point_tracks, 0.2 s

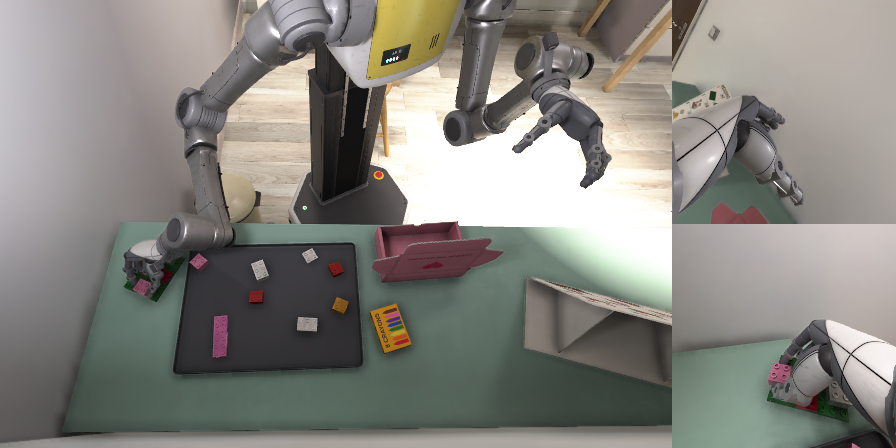R -469 148 907, -26 82 51, -90 -40 18, 19, tips 15 26 134, 19 74 136, 7 48 67, -11 46 60. L 375 -111 639, -55 81 -21, -83 -47 31, 104, tips 9 10 133, 25 -112 135, 6 -113 135, -11 -113 131. Base. Camera 943, 5 -45 -89
0: (141.7, 244.8, 0.846)
1: (148.4, 287.3, 0.904)
2: (135.6, 280.4, 0.911)
3: (0.015, 0.026, 0.134)
4: (0.019, 0.074, 0.136)
5: (0.007, 0.048, 0.067)
6: (-0.011, 0.046, 0.060)
10: (582.9, 106.0, 0.664)
11: (519.3, 143.4, 0.658)
12: (592.0, 173.9, 0.620)
13: (0.009, 0.010, 0.133)
14: (0.025, -0.112, 0.135)
15: (0.006, -0.113, 0.135)
16: (-0.011, -0.113, 0.131)
base: (0.000, 0.000, 0.000)

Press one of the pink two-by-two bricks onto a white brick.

0: (138.3, 241.0, 0.832)
1: (148.2, 285.2, 0.889)
2: (131.5, 277.4, 0.897)
3: (0.014, 0.020, 0.134)
4: (0.018, 0.081, 0.136)
5: (0.007, 0.048, 0.075)
6: (-0.011, 0.045, 0.067)
10: (582.7, 106.2, 0.665)
11: (519.1, 143.5, 0.658)
12: (591.9, 174.0, 0.620)
